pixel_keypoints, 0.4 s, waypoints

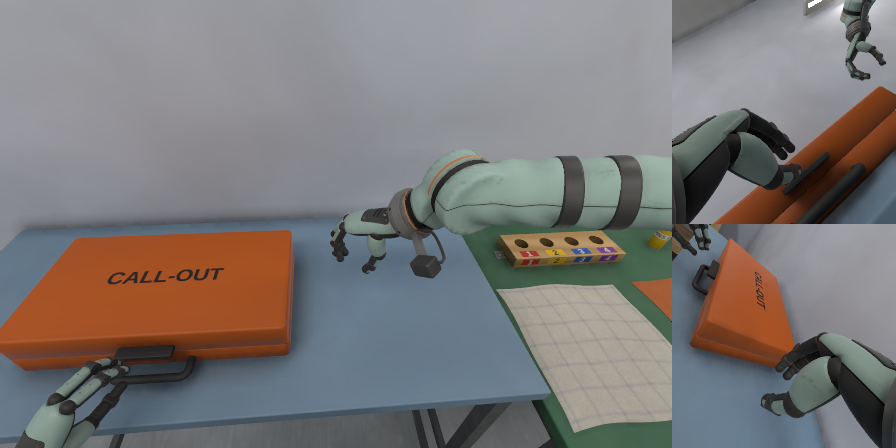R 28 56 481, -13 71 69, -85 -44 30, 30, tips 13 18 105, 18 61 105, 3 61 105. L -282 203 407, 28 -25 93, -14 95 29, 15, tips 12 -26 104, 18 -53 105, 3 -55 106. Base. Camera 491, 1 -77 -64

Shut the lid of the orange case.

R533463501532565499502541502t500500500i500501500m500500500 L096875275224760358217685324t501518501i500482500m500484499 B500500500
